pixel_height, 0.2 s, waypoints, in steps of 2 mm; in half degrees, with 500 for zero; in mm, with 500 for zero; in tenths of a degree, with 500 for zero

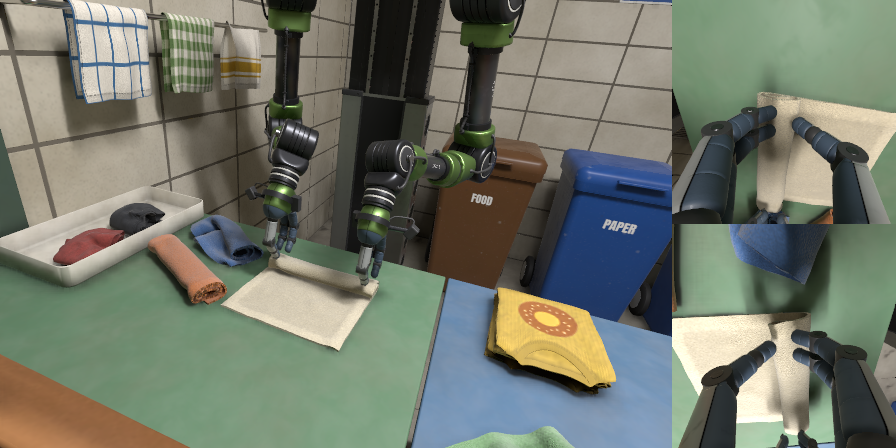R -89 414 731, 1 100 3, 37 -3 93, 17, tips 0 -17 146, 12 16 146, -12 17 146. L 99 417 656, 1 100 3, -36 3 -93, 17, tips 0 18 145, 12 -16 146, -12 -16 146. Base. Camera 1273, 4 43 90, 100 -8 0

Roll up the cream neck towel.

R284243430494500502501t500500500i500500500m500500500 L369268429495500503500t500501501i500499500m500500500 B500500500
